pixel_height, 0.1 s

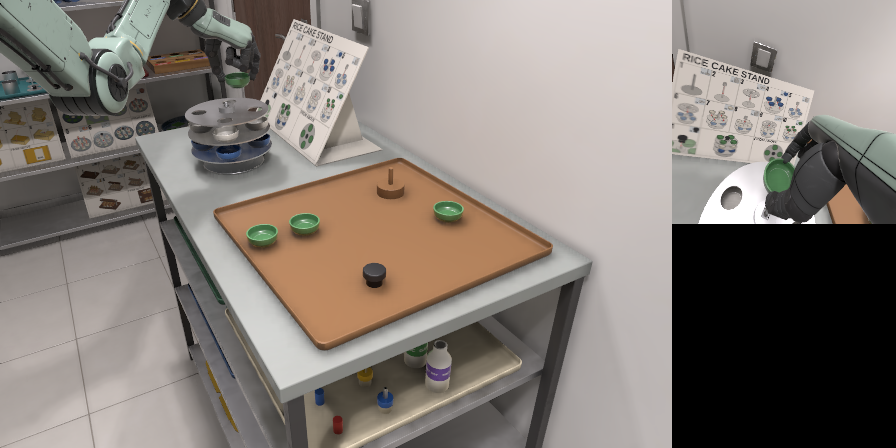R -238 343 1261, -2 97 25, 99 -1 11, 32, tips 20 20 148, 20 89 150, 8 54 76, -14 51 67. Base. Camera 562, -2 51 86, 100 3 0

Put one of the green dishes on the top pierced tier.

R229073209501500500485t501519497i502482497m500499501r500500500 B500500500
